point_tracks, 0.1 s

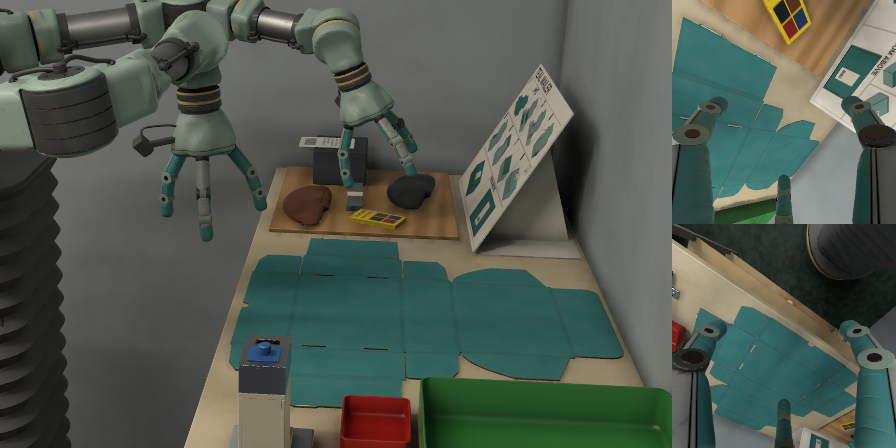R -176 -16 1565, 6 94 32, -2 -32 95, 139, tips 0 -78 148, 67 38 148, -67 39 148. L 91 -102 1901, 38 88 29, 53 -47 71, 138, tips 0 78 147, 66 -38 148, -66 -38 148. Base. Camera 707, 3 -94 -34
0: (201.5, 129.0, 1.527)
1: (205.3, 230.1, 1.490)
2: (214.6, 194.8, 1.641)
3: (0.000, -0.078, 0.148)
4: (0.067, 0.038, 0.148)
5: (-0.067, 0.039, 0.148)
10: (362.0, 100.0, 1.866)
11: (410.3, 144.3, 1.957)
12: (364.8, 184.0, 1.845)
13: (0.000, 0.078, 0.147)
14: (0.066, -0.038, 0.148)
15: (-0.066, -0.038, 0.148)
base: (0.000, 0.000, 0.000)

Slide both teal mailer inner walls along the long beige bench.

0: (231.4, 144.4, 1.503)
1: (253.2, 241.0, 1.478)
2: (248.8, 213.4, 1.602)
3: (0.000, -0.070, 0.149)
4: (0.057, 0.033, 0.149)
5: (-0.057, 0.033, 0.149)
10: (370.5, 119.3, 1.875)
11: (422.8, 158.6, 1.952)
12: (388.7, 197.6, 1.862)
13: (0.000, 0.070, 0.149)
14: (0.057, -0.033, 0.150)
15: (-0.057, -0.033, 0.150)
